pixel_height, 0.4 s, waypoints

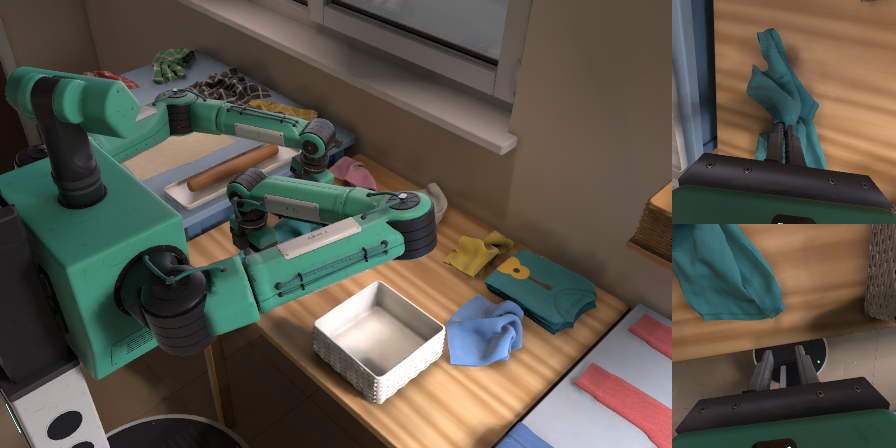R -180 985 1092, -1 100 0, 68 1 -73, 32. L -73 993 1346, -14 98 14, 67 20 -72, 5. Base. Camera 1114, 0 62 78, 100 0 0

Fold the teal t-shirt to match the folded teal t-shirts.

R255265129 L317220078510500511495 B500500500
